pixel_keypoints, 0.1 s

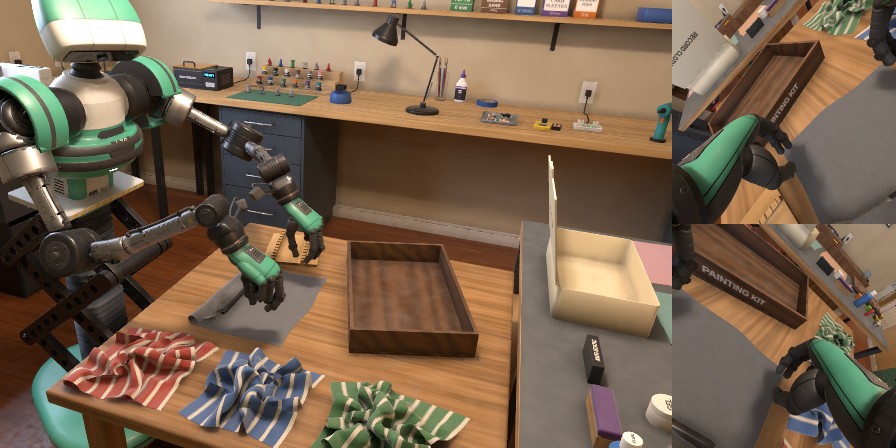R -156 163 1086, -11 89 44, 97 20 -17, 20, tips 15 29 123, 23 64 125, 6 64 125, -10 40 66, -21 39 59. L -84 76 1278, -11 89 44, -90 -28 34, 19, tips 16 -31 123, 24 -65 125, 6 -64 124, -10 -40 65, -21 -39 59. Base. Camera 1425, 4 -91 -42

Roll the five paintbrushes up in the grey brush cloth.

R437550500425621500446627498t500499501i500502501m500502501r500500501l500500500 L475488497464551496481558493t499503501i500499501m500498501r500500501l500500501 B500500500
